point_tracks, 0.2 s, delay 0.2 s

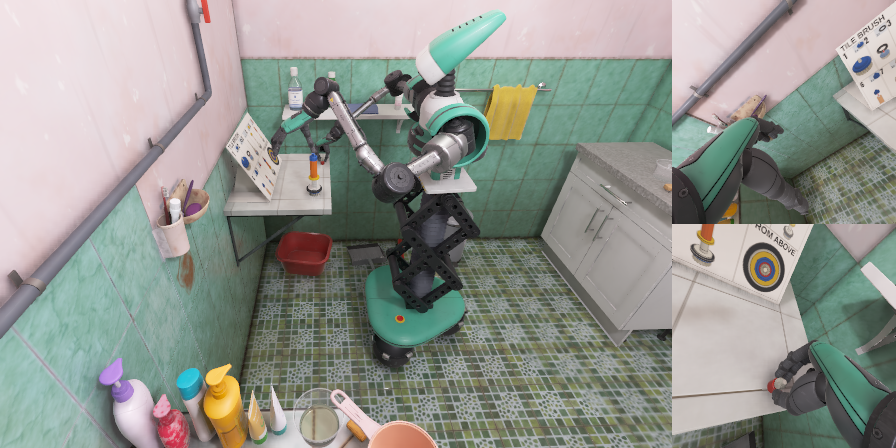R -72 -347 1842, -1 81 59, -88 -30 38, 16, tips 15 31 125, 23 61 126, 6 62 126, -10 40 66, -21 39 60. L -131 -237 1108, 0 81 59, 100 -1 2, 96, tips 15 12 123, 21 -106 124, 4 -106 125, -13 -107 122, -28 -104 102. Base. Camera 1660, 1 -81 -59
0: (321.4, 136.3, 1.771)
1: (324.5, 158.6, 1.835)
2: (318.7, 157.1, 1.848)
3: (0.015, 0.031, 0.125)
4: (0.023, 0.061, 0.126)
5: (0.006, 0.062, 0.126)
6: (-0.010, 0.040, 0.066)
7: (-0.021, 0.039, 0.060)
10: (291.4, 111.6, 1.037)
11: (312.2, 148.8, 1.109)
12: (275.9, 149.0, 1.107)
13: (0.015, 0.012, 0.123)
14: (0.021, -0.106, 0.124)
15: (0.004, -0.106, 0.125)
16: (-0.013, -0.107, 0.122)
17: (-0.028, -0.104, 0.102)
base: (0.000, 0.000, 0.000)

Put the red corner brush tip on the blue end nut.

0: (321.4, 136.3, 1.771)
1: (323.2, 158.3, 1.838)
2: (320.0, 157.4, 1.845)
3: (0.016, 0.038, 0.123)
4: (0.024, 0.055, 0.124)
5: (0.006, 0.057, 0.124)
6: (-0.010, 0.040, 0.065)
7: (-0.021, 0.039, 0.059)
10: (291.3, 111.6, 1.037)
11: (312.2, 148.8, 1.109)
12: (275.9, 149.1, 1.107)
